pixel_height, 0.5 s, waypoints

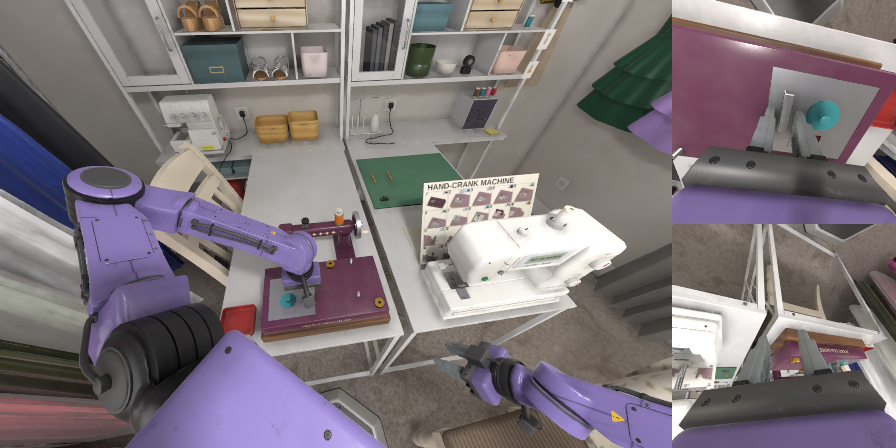R 261 599 127, -40 81 44, -74 0 -67, 40. L -89 619 295, 0 100 0, -99 0 -15, 26. Base. Camera 720, 0 74 68, 100 0 0

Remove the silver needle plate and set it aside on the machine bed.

R446355121500500500500 L305292101500500500474 B500500500
